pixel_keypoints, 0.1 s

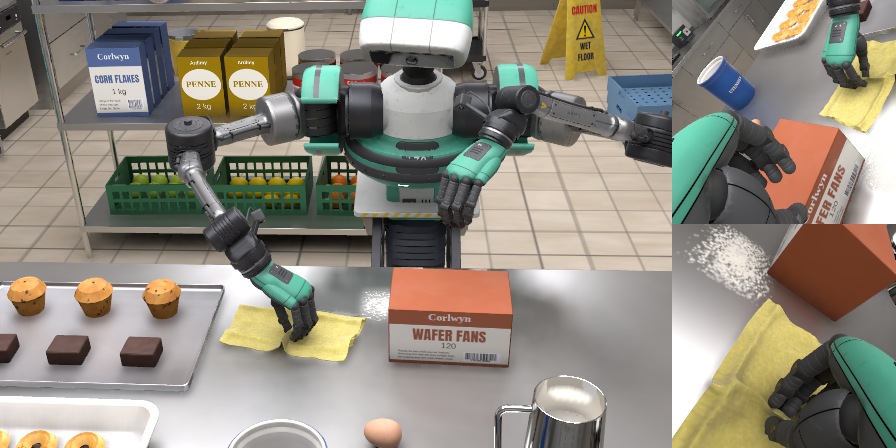R -74 183 1450, 2 88 48, 97 10 -22, 6, tips 15 36 125, 21 56 125, 4 57 125, -13 56 122, -28 58 109. L 210 -16 1411, -7 91 40, 73 -23 64, 26, tips 15 -26 124, 21 -67 125, 4 -68 125, -13 -68 122, -27 -70 109. Camera 872, -4 -88 -48

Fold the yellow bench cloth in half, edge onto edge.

R454572502452655502462657503t500506500i500496500m500497500r500495500l500495500 L627388499626482498611489501t500500500i500500500m500500500r500501500l500500500
